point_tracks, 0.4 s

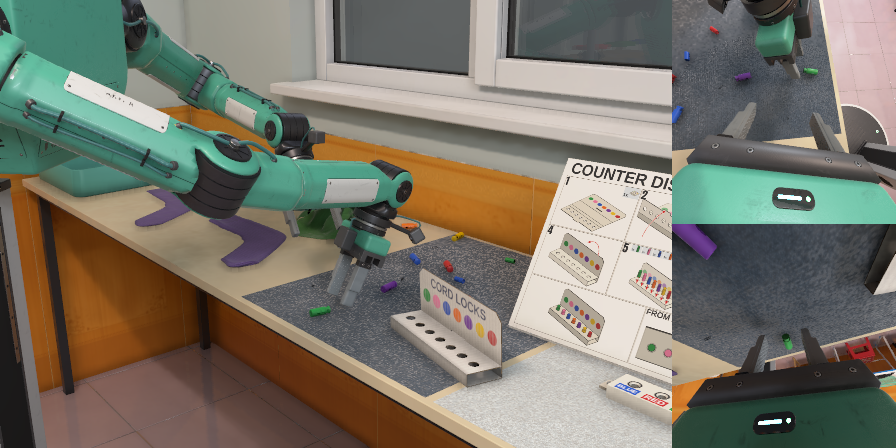R 9 122 1378, -38 92 10, 40 26 -88, 50. L -36 4 1485, 29 91 -31, -91 15 -39, 80. Camera 552, -2 -96 -29
0: (366.2, 229.6, 1.366)
1: (332.3, 285.6, 1.409)
2: (348.5, 299.0, 1.347)
10: (298.7, 169.1, 1.522)
11: (291.4, 229.2, 1.466)
12: (339.7, 221.0, 1.505)

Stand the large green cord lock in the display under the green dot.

0: (364.2, 231.3, 1.365)
1: (330.8, 287.8, 1.405)
2: (346.0, 300.2, 1.348)
10: (298.6, 169.2, 1.522)
11: (291.4, 229.2, 1.466)
12: (339.7, 221.0, 1.505)
